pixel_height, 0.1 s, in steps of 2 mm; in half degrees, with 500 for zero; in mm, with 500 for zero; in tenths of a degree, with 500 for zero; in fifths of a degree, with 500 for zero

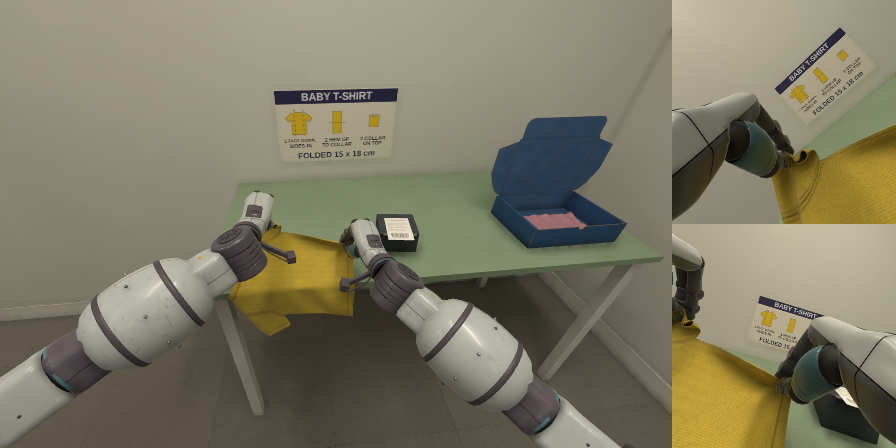R 29 504 632, -35 67 66, 4 -69 73, 0, tips 19 50 153, 29 64 155, 6 63 154. L -198 447 661, -18 71 68, -4 68 -73, 0, tips 21 -53 153, 30 -66 155, 5 -61 155. Base. Head -5 35. Camera 1381, 0 57 82, 100 0 0

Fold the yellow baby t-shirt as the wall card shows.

R345242434497501500500t506531486i500477489m501490495 L265219459498502500501t505470486i499522490m502510494 B500500500
